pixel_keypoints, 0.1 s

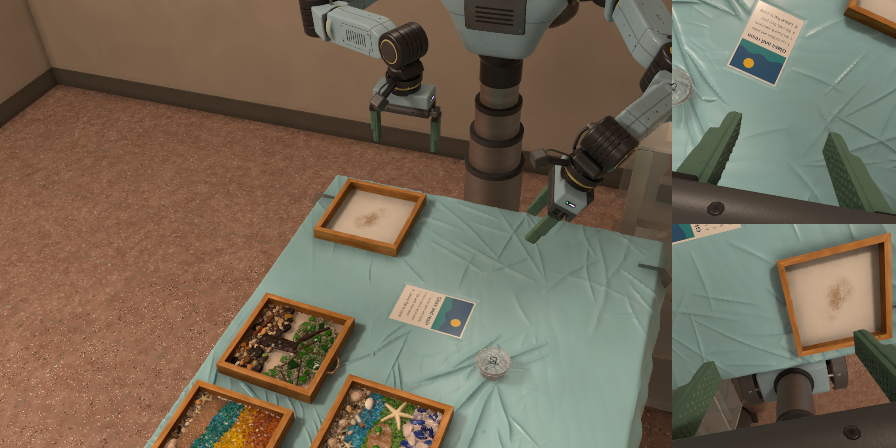R 140 -170 1494, 8 75 65, -91 -21 36, 110. L 361 -3 1353, -41 62 67, 23 -64 73, 68. Camera 1124, -8 -75 -65

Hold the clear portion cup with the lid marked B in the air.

R567295500 L731443502680489492691536489
